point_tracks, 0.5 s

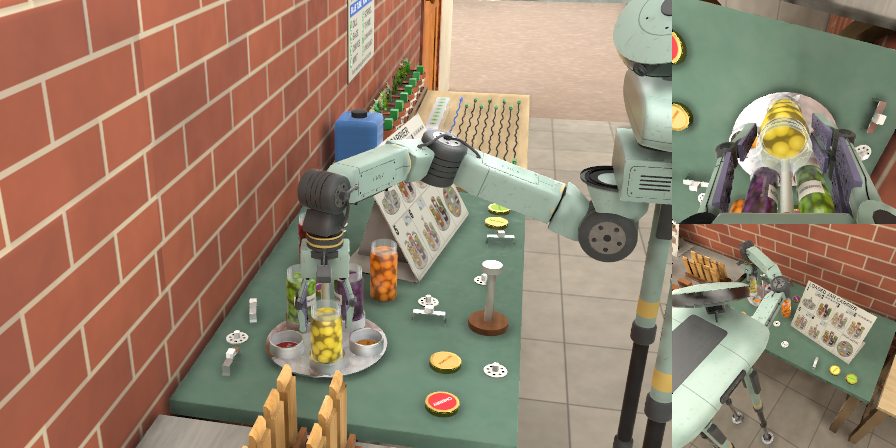R -18 170 1453, 1 92 40, -100 0 2, 68. Base. Camera 848, -1 -92 -40
0: (324.2, 257.4, 1.405)
1: (349.5, 317.3, 1.452)
2: (300.8, 317.0, 1.454)
base: (0.000, 0.000, 0.000)

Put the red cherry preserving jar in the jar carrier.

0: (323.8, 239.9, 1.395)
1: (349.4, 300.8, 1.442)
2: (300.4, 300.6, 1.444)
